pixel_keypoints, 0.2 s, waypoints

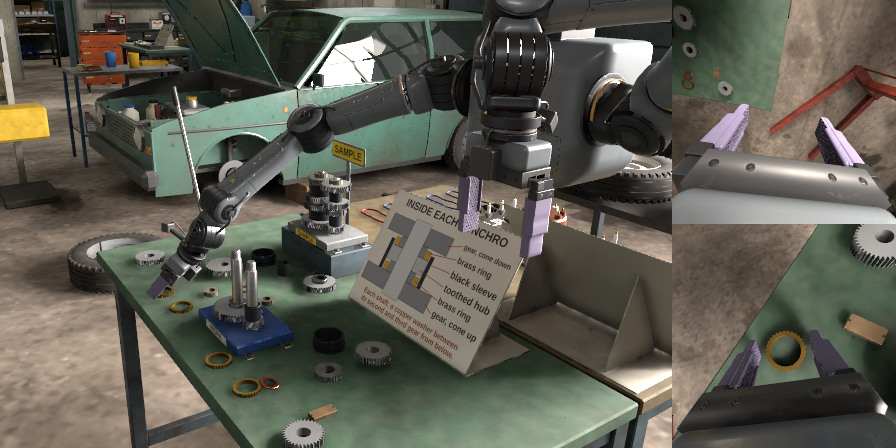R -440 157 1642, -63 65 43, 29 -32 90, 70. L 204 12 817, -1 94 34, 56 29 -78, 94. Base. Camera 732, 1 -94 -34

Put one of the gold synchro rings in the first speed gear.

R351547500320597510332584491 L670372500 B500500500
